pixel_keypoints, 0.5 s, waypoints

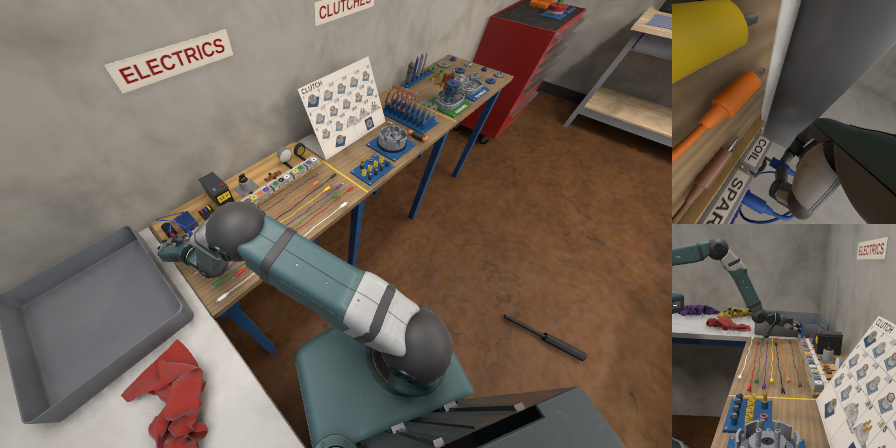R -524 46 851, -41 -54 74, -91 31 -28, 0, tips 18 36 106, 19 56 108, 6 45 62. Base. Camera 1629, 0 -59 -81

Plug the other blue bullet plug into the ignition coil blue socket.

R339556505344519505337522505t504520487i504482487m500500500 B500500500
